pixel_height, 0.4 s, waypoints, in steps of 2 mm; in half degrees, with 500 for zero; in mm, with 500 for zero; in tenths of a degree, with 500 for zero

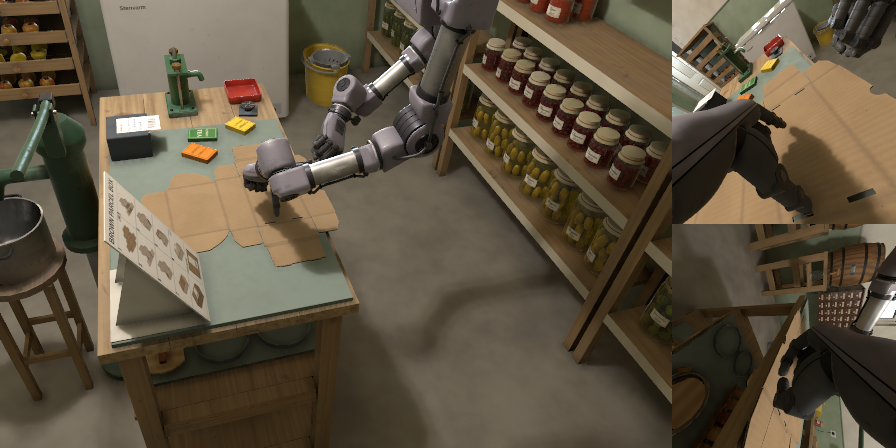R -7 888 1272, -67 71 -22, 31 0 -95, 0, tips 16 34 109, 21 51 110, 5 44 74, -11 40 66, -27 38 59. L -120 884 1102, 0 100 0, 42 0 -91, 71, tips 16 12 123, 26 -103 125, 5 -43 75, -11 -40 66, -27 -38 60. Base. Camera 1726, 4 66 75, 100 -6 0

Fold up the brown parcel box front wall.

R313161419t500506500i500499500m500500500r500500500l500500500 L267203411500500500499t500500500i500498499m500500500r500500500l500500500 B500500500
